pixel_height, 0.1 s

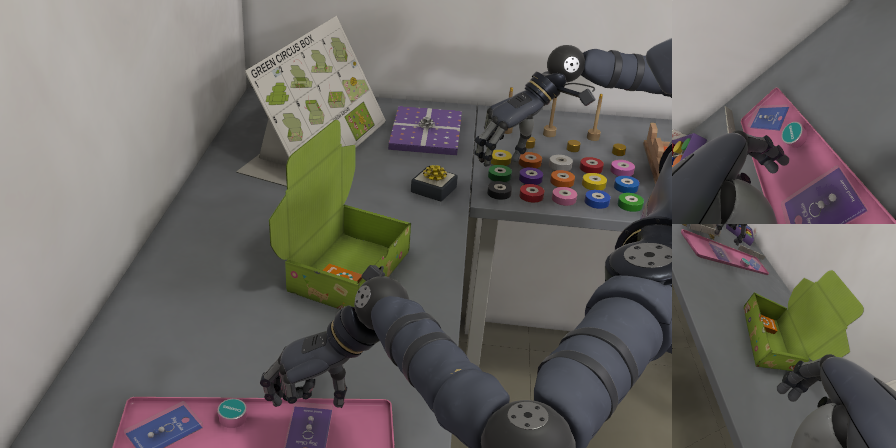R 340 794 1505, -17 99 -2, -89 -16 -43, 62, tips 15 8 124, 24 85 126, 7 86 126, -10 40 67, -21 39 60. L -36 880 906, 0 100 0, 99 0 -12, 75, tips 15 -2 125, 24 -92 125, 6 -92 125, -10 -40 66, -21 -39 60. Base. Camera 962, 0 54 84, 100 -1 0

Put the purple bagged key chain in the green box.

R500156168500500500501t500500500i500500500m500499500r500500500l500500500 L308410048500501500501t500500500i500500500m500500500r500500500l500500500 B500500500
